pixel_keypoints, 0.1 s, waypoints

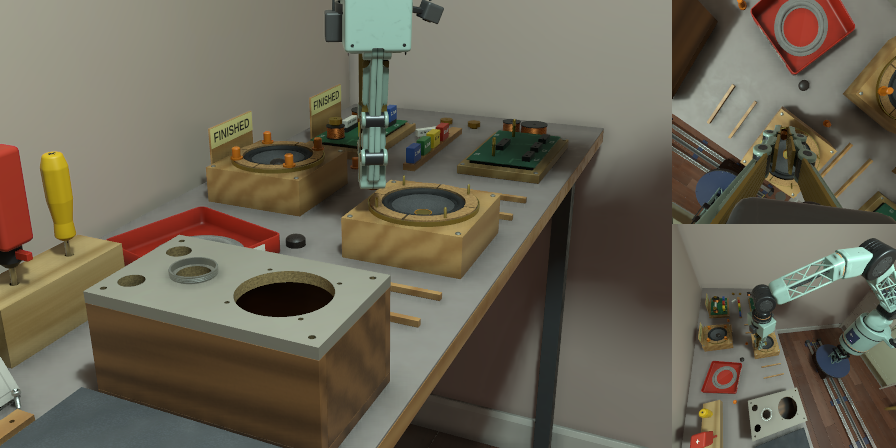R 48 -73 1099, 0 93 37, -6 -37 93, 12. Camera 1316, -2 -93 -38

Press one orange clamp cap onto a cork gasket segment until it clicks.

R538288502539426504537416500
